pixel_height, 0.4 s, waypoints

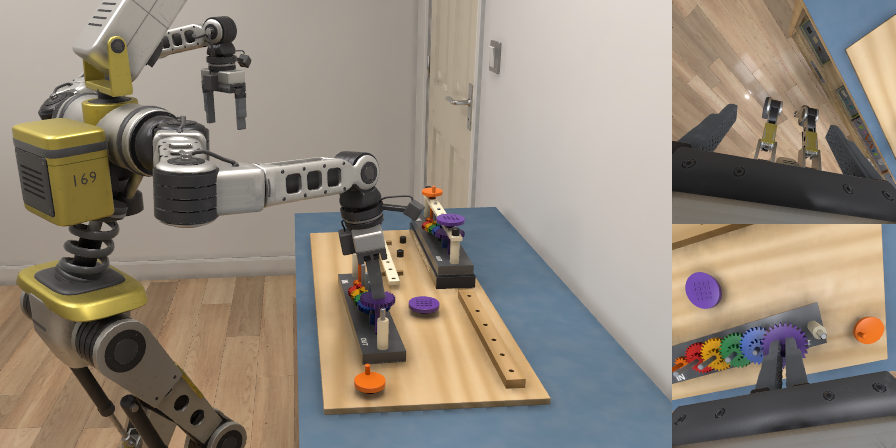R 63 494 1080, 18 98 1, 5 0 -100, 6. L -267 320 1670, 0 100 0, 70 0 -71, 110. Base. Camera 610, 0 33 94, 100 1 0

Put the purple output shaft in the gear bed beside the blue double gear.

R376294106500500500494 B500500500
